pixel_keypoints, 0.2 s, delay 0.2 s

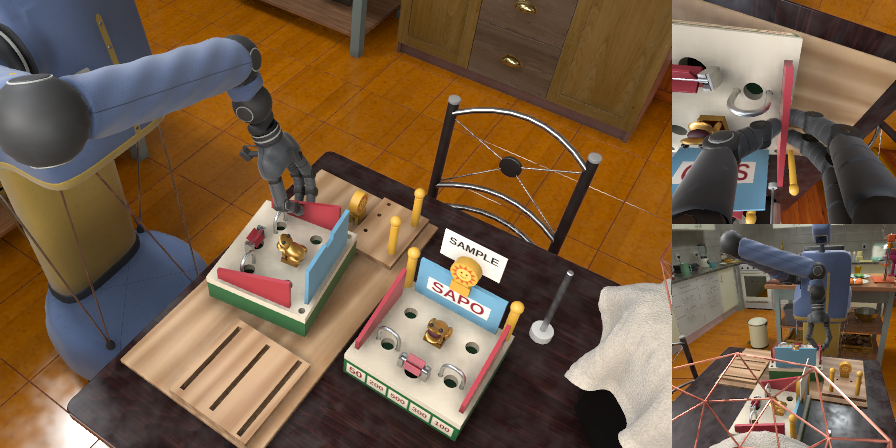R -77 -44 1409, 32 71 63, 40 -70 59, 4, tips 0 -14 176, 15 12 178, -15 12 178. Base. Camera 1139, 3 -67 -74

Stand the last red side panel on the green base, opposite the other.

R443405501460478497468460504t500490500i500510500m500510500 B500500500
